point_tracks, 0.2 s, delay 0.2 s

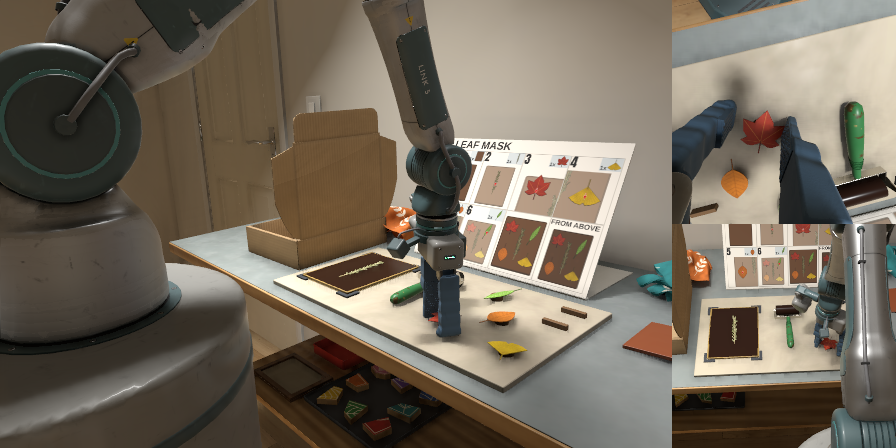R 164 146 822, 4 94 34, -16 -33 93, 58. Base. Camera 1176, -6 -97 -25
0: (434.8, 244.1, 0.781)
1: (441.2, 322.5, 0.786)
2: (425.2, 299.2, 0.858)
base: (0.000, 0.000, 0.000)

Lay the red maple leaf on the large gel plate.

0: (434.8, 244.3, 0.781)
1: (439.7, 320.5, 0.792)
2: (426.4, 301.1, 0.852)
